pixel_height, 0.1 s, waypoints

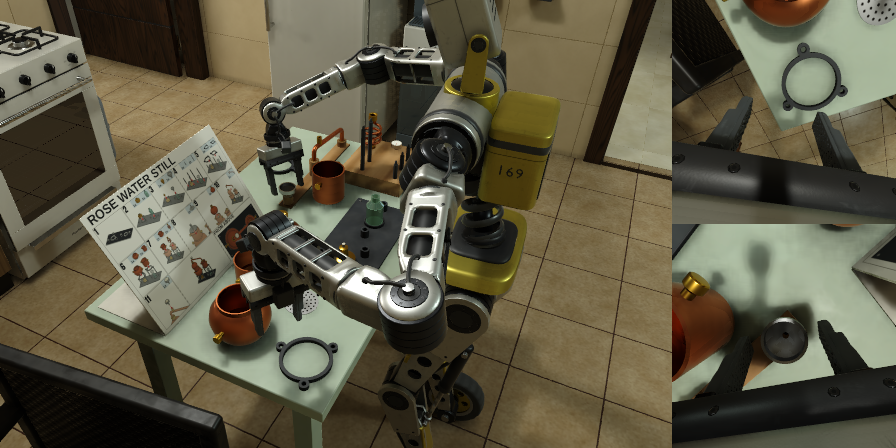R -134 887 1288, 14 97 -21, -83 0 -56, 70. L -107 796 722, 0 100 0, 88 0 48, 66. Base. Camera 945, 0 62 78, 100 0 0

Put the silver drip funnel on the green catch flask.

R286185059500500500500 L278320149 B500500500
